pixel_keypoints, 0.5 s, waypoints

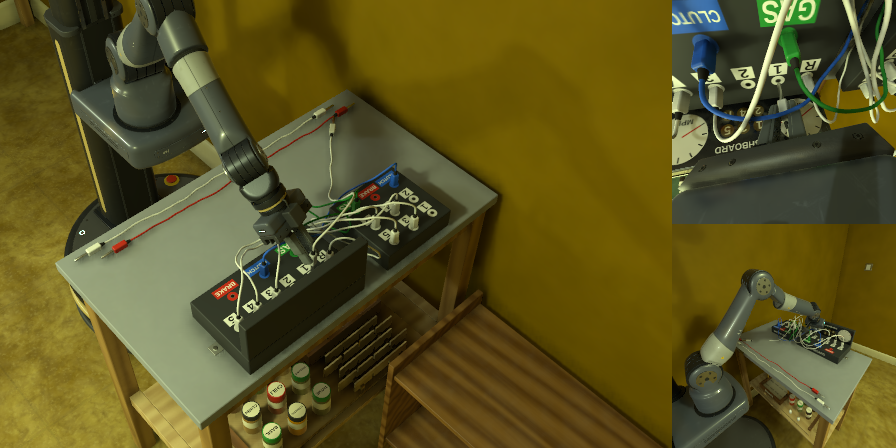R -52 59 1585, 51 77 39, 52 -64 56, 13. Base. Camera 2144, 2 -66 -75

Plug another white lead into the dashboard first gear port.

R439480506470556508475545504 B500500500
